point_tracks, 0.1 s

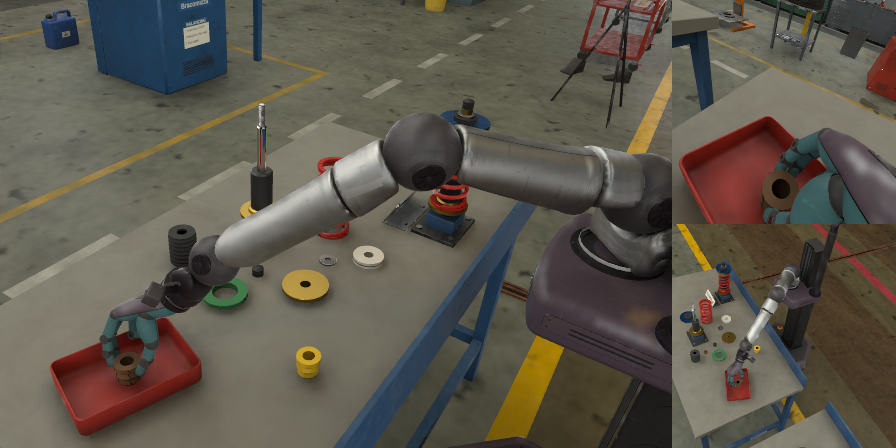R -335 222 936, -22 95 22, -91 -28 30, 34, tips 15 22 124, 23 70 125, 6 71 125, -10 43 56, -22 42 51. Base. Camera 1502, 7 -83 -55
0: (137.5, 291.9, 0.910)
1: (140.3, 367.0, 0.928)
2: (113.3, 355.3, 0.944)
3: (0.015, 0.022, 0.124)
4: (0.023, 0.070, 0.125)
5: (0.006, 0.071, 0.125)
6: (-0.010, 0.043, 0.056)
7: (-0.022, 0.042, 0.051)
base: (0.000, 0.000, 0.000)

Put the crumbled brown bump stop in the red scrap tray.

0: (137.6, 292.7, 0.911)
1: (140.8, 367.8, 0.928)
2: (113.1, 355.8, 0.945)
3: (0.015, 0.020, 0.124)
4: (0.023, 0.072, 0.125)
5: (0.006, 0.073, 0.125)
6: (-0.011, 0.042, 0.056)
